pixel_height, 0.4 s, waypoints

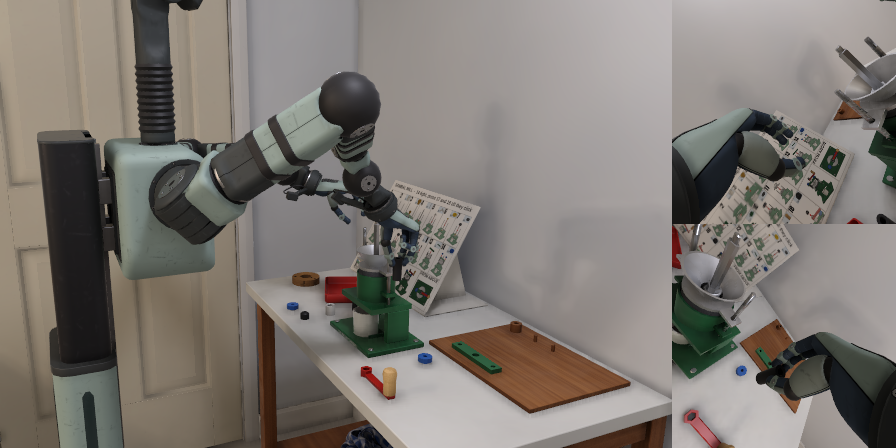R 122 377 1232, 0 100 1, 85 0 53, 10, tips 13 27 104, 20 49 105, 5 49 105, -8 36 47. L 46 361 1547, 49 87 -4, -87 49 8, 30, tips 13 -18 104, 20 -60 105, 6 -61 105, -8 -34 55. Base. Camera 609, 0 24 97, 100 0 0

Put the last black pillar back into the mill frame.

R394218304500504500490t501517494i498491497m500491496r500500500 L355248162502496532501t500500500i500499500r500500500 B500500500
